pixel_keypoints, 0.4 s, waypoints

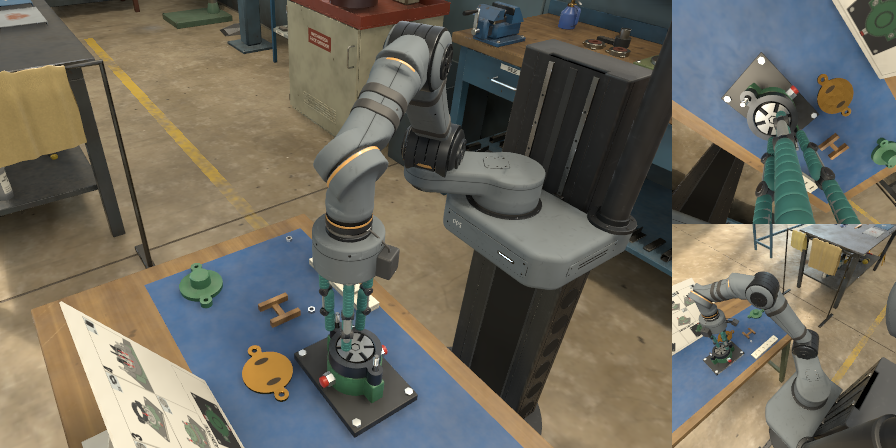R 15 165 831, -1 81 59, -85 30 -43, 40. Base. Camera 1580, 2 -81 -59

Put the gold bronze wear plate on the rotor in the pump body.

R495523491524618479452624479 B500500500
